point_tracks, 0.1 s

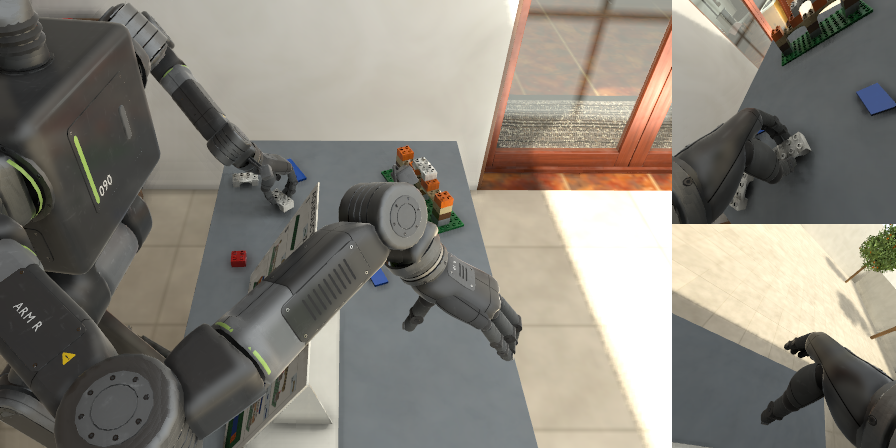R 153 134 723, 0 73 68, 99 10 -11, 96, tips 15 -12 123, 21 106 124, 4 106 125, -13 107 122, -28 104 102. L -136 -66 1369, 0 73 69, -74 46 -49, 26, tips 15 -29 124, 23 -69 125, 7 -69 125, -9 -41 57, -20 -38 54. Base. Camera 1688, 0 -73 -69
0: (471.3, 263.7, 0.641)
1: (409.8, 322.6, 0.729)
2: (502.3, 333.8, 0.717)
3: (0.015, -0.012, 0.123)
4: (0.021, 0.106, 0.124)
5: (0.004, 0.106, 0.125)
6: (-0.013, 0.107, 0.122)
7: (-0.028, 0.104, 0.102)
10: (274.7, 155.2, 1.286)
11: (270.7, 199.7, 1.358)
12: (285.8, 191.3, 1.380)
13: (0.015, -0.029, 0.124)
14: (0.023, -0.069, 0.125)
15: (0.007, -0.069, 0.125)
16: (-0.009, -0.041, 0.057)
17: (-0.020, -0.038, 0.054)
base: (0.000, 0.000, 0.000)

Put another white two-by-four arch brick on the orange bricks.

0: (471.0, 263.8, 0.641)
1: (409.7, 322.7, 0.729)
2: (502.1, 333.8, 0.717)
10: (286.3, 145.4, 1.266)
11: (283.9, 189.7, 1.341)
12: (294.3, 184.3, 1.355)
13: (0.018, -0.055, 0.114)
14: (0.022, -0.056, 0.122)
15: (0.005, -0.056, 0.119)
17: (-0.020, -0.039, 0.054)
